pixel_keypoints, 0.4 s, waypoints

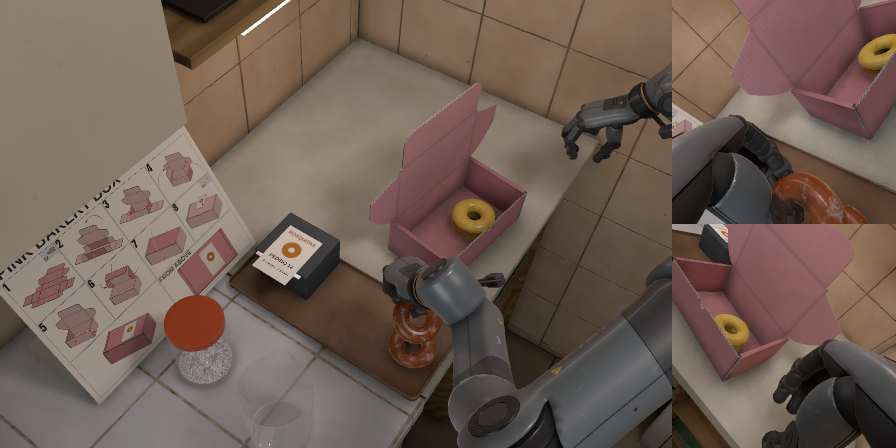R 483 -137 1329, -1 63 77, -94 -28 21, 28, tips 17 24 124, 25 69 124, 6 68 125, -13 40 67. L 126 132 1164, 0 64 77, 43 70 -57, 16, tips 17 -29 123, 25 -60 125, 6 -63 125, -13 -40 65. Base. Camera 1995, 1 -63 -78

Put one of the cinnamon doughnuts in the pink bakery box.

R767322500758397501736388500t500500499i500500500m500499499r500500500 L615414541605498535600479534t500499500i500500500m500501500r500500500 B500500500
